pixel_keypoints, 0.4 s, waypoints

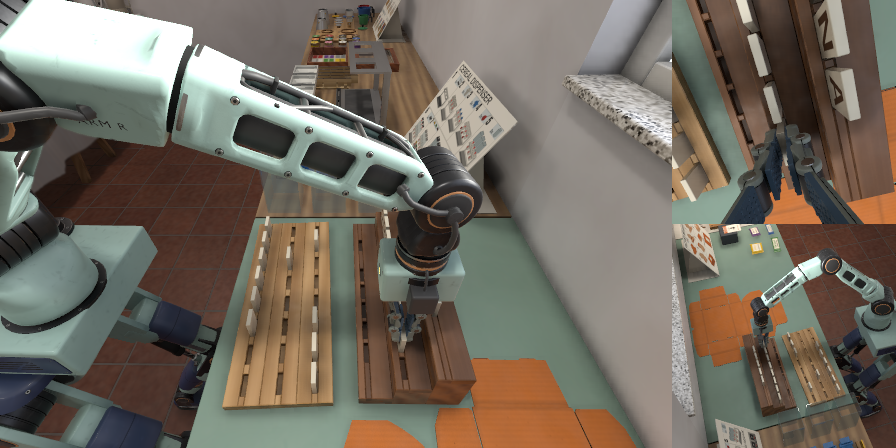R 107 169 510, 2 73 69, 100 0 -3, 7. Base. Camera 580, -2 -73 -69

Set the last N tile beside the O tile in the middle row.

R576591505559657504571657505 B500500500
